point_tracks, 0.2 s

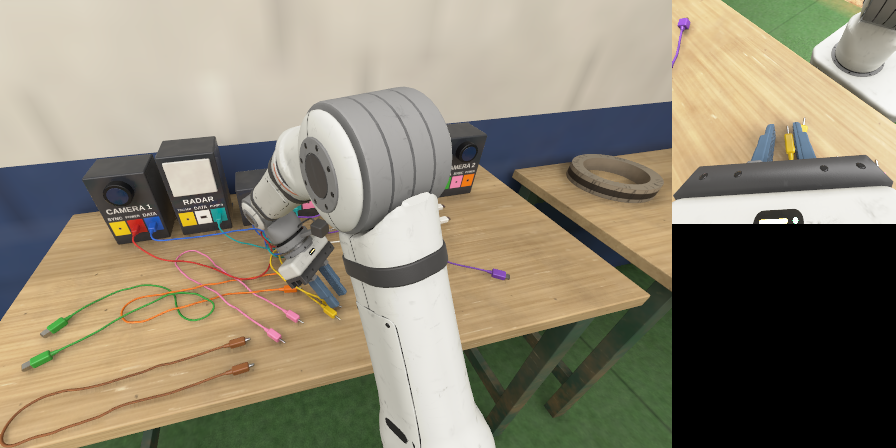R 0 143 638, 58 79 22, -44 53 -72, 25. Base. Head -12 38. Camera 530, 0 -79 -61
0: (298.9, 248.4, 0.611)
1: (339.8, 286.9, 0.654)
2: (329.9, 302.4, 0.622)
base: (0.000, 0.000, 0.000)
head: (-0.202, 0.659)

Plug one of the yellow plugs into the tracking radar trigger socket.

0: (296.5, 252.1, 0.617)
1: (336.0, 289.6, 0.665)
2: (326.1, 305.2, 0.633)
base: (0.000, 0.000, -0.001)
head: (-0.201, 0.659)
